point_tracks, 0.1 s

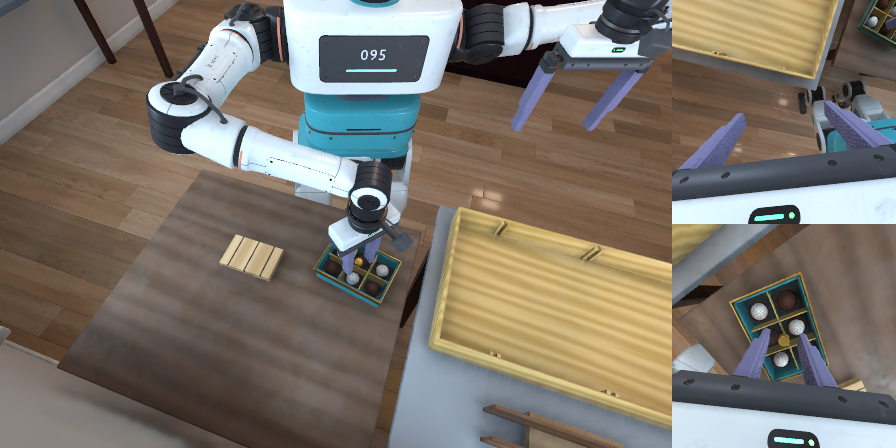R 49 83 760, -2 55 84, -85 43 -31, 45. L 403 -189 645, -2 55 84, -100 2 -4, 128. Base. Camera 735, 2 -55 -84
0: (362.3, 231.9, 0.659)
1: (369.8, 254.1, 0.770)
2: (344.7, 268.1, 0.750)
10: (595.9, 59.7, 0.545)
11: (514.6, 121.1, 0.642)
12: (592.5, 120.3, 0.649)
base: (0.000, 0.000, 0.000)

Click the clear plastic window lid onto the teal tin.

0: (362.4, 231.4, 0.658)
1: (369.9, 253.8, 0.768)
2: (344.8, 267.7, 0.748)
10: (595.9, 59.6, 0.545)
11: (514.6, 121.0, 0.642)
12: (592.5, 120.3, 0.649)
